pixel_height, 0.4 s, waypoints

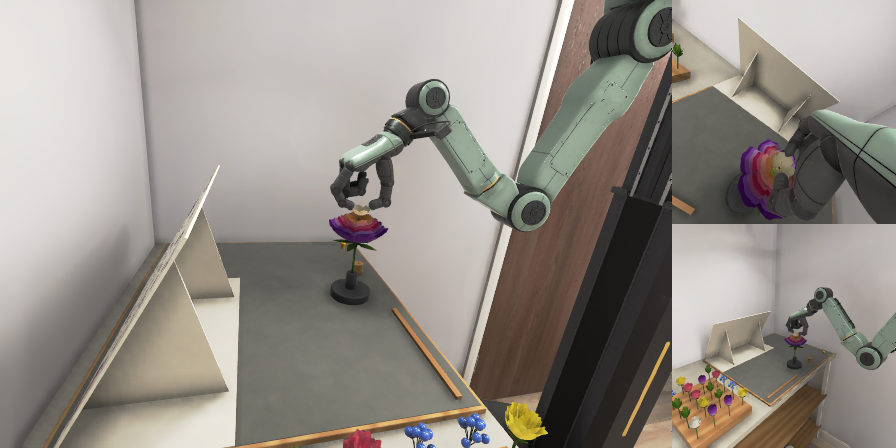R 67 178 659, 0 100 0, -97 0 -25, 18, tips 22 30 129, 23 81 130, 8 52 83, -13 49 74. Base. Camera 391, 3 31 95, 100 -9 0

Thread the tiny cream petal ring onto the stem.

R358212207500500500499t500501500i500498499m500500501r500500500 B500500500
